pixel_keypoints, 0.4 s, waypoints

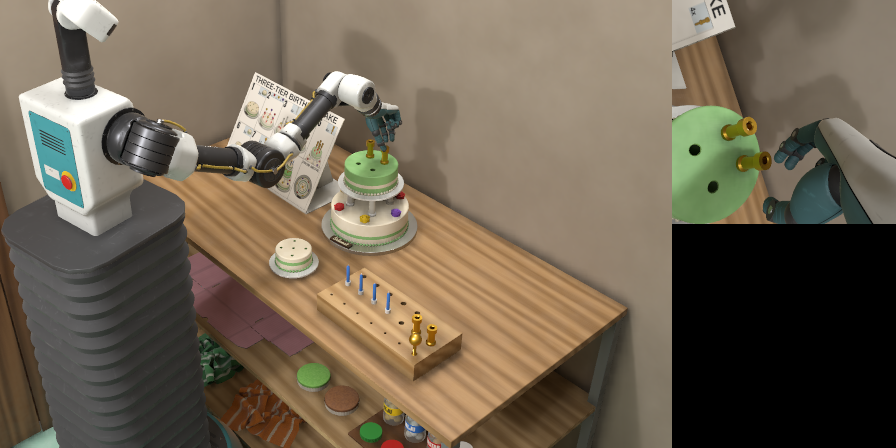R 134 -220 2343, 32 83 45, 30 -54 78, 38, tips 15 20 125, 24 73 126, 7 74 126, -10 41 65, -21 39 59. Base. Camera 1443, 0 -82 -57

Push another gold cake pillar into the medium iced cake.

R549368449555440451560421455t500499500i500500500m500500500r500500500l500500500 B500500500
